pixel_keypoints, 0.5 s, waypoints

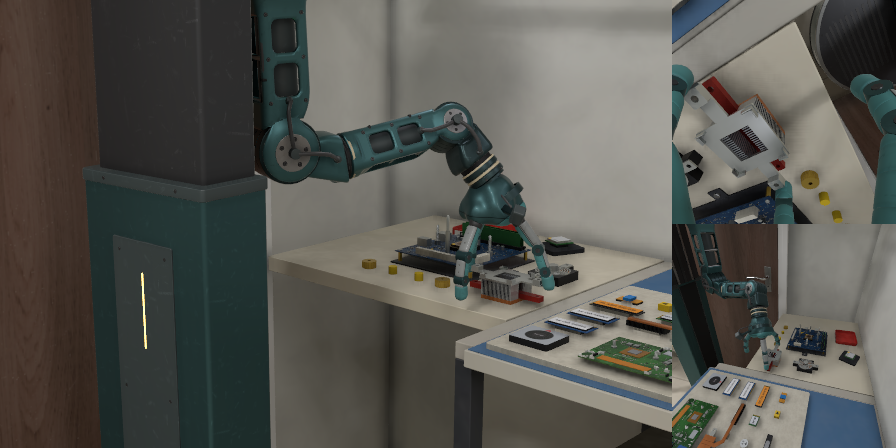R 237 84 1638, 1 97 23, -97 -5 25, 145, tips 0 -87 152, 61 35 156, -74 43 151. Base. Camera 496, -1 -97 -23

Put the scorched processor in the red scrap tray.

R655444498709564497598554498t500495497i516510493m494503497
